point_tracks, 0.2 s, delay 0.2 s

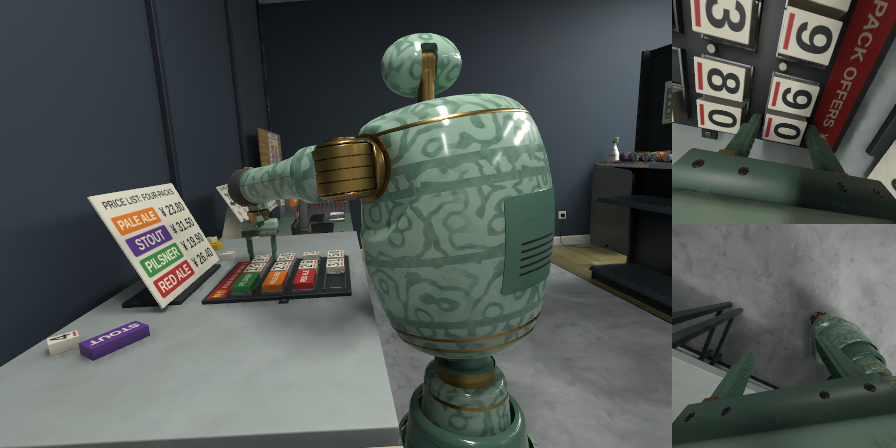R 326 -69 1317, 7 98 18, 69 8 -72, 85. L -235 107 1211, 7 98 18, -100 7 2, 62. Base. Camera 1188, -7 -98 -18
0: (427.2, 169.0, 1.295)
1: (415.4, 202.8, 1.354)
2: (441.4, 204.1, 1.279)
10: (258.3, 219.5, 1.189)
11: (249.6, 256.9, 1.212)
12: (274.8, 255.2, 1.210)
base: (0.000, 0.000, 0.000)

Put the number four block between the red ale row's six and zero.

0: (427.1, 168.9, 1.295)
1: (415.4, 202.7, 1.354)
2: (441.4, 204.1, 1.279)
10: (257.3, 212.6, 1.184)
11: (247.9, 250.3, 1.207)
12: (275.0, 248.5, 1.205)
